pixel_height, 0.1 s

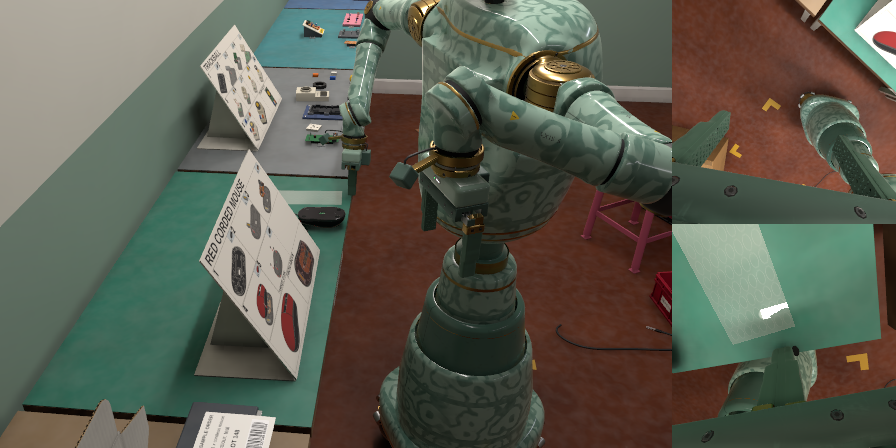R 37 889 1578, -4 98 -19, 16 19 97, 0. L 152 526 779, 0 100 0, -31 0 95, 110. Base. Camera 903, 0 53 85, 100 1 0

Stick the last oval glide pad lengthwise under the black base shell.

R352189009502500499500 L446242377500500500500 B500500500
